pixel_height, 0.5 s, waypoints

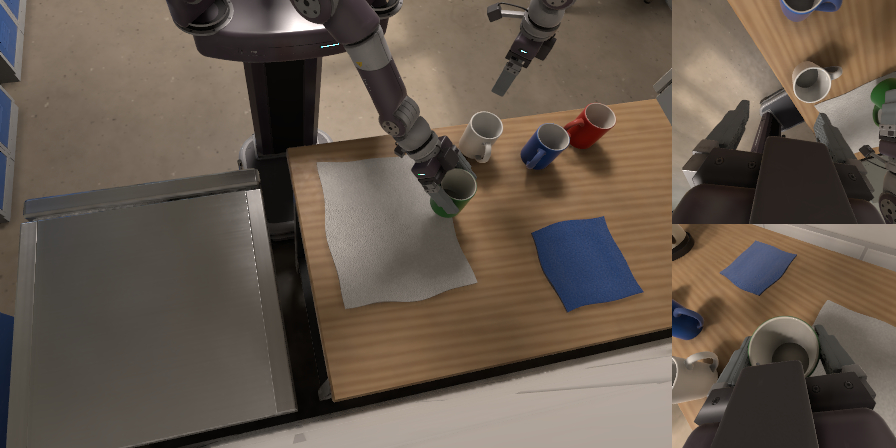R 330 844 440, 69 58 -42, -52 0 -85, 84. L 436 749 688, 0 100 0, -51 1 -86, 94. Camera 987, 7 92 39, 100 -7 0

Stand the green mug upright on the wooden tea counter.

R501187133500489499490 L508072237500500500500
